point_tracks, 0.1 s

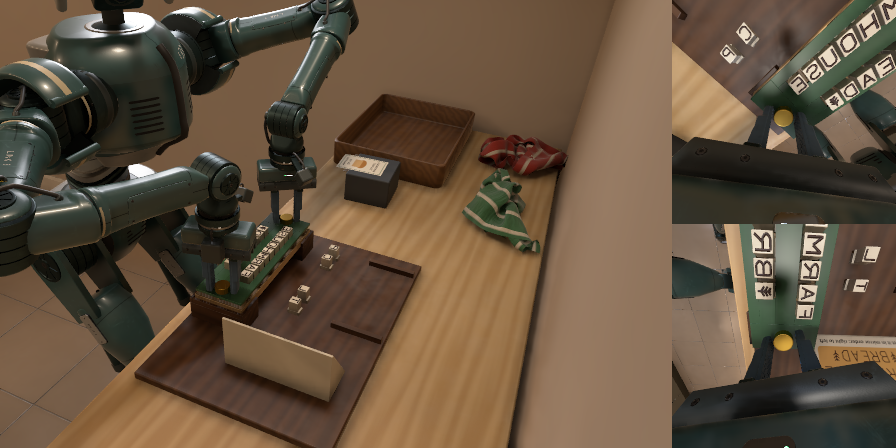R -193 102 951, -6 83 55, 99 12 -7, 32. L -102 -17 1138, -6 83 55, -97 8 -22, 31. Base. Camera 715, 6 -83 -55
0: (217.6, 224.5, 0.885)
1: (207.1, 281.0, 0.953)
2: (236.5, 284.8, 0.950)
10: (285.8, 162.1, 1.071)
11: (272.7, 215.4, 1.132)
12: (297.7, 213.5, 1.143)
base: (0.000, 0.000, 0.000)

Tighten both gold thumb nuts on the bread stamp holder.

0: (217.5, 224.5, 0.885)
1: (206.5, 285.7, 0.943)
2: (236.7, 280.1, 0.960)
10: (285.9, 161.8, 1.072)
11: (275.1, 218.2, 1.124)
12: (295.4, 210.3, 1.153)
